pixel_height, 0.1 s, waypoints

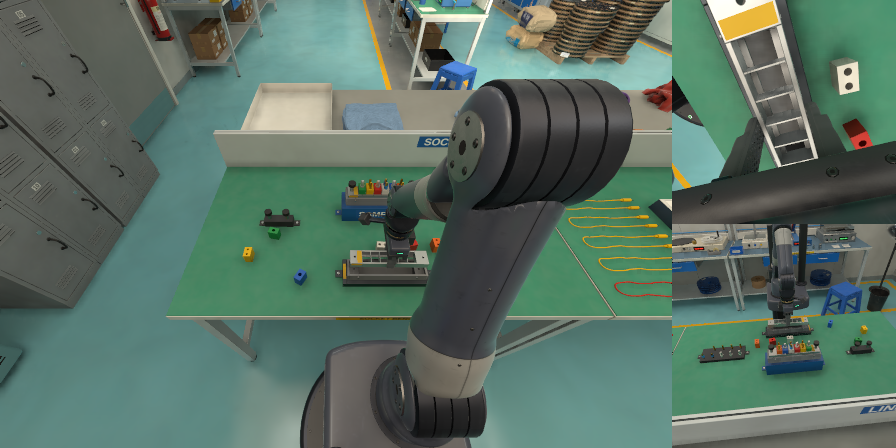R 152 622 376, 0 100 0, 1 0 100, 43. Base. Head 0 52. Camera 713, 0 78 62, 100 0 0

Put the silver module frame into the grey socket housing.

R389256090502500501490 B500500500
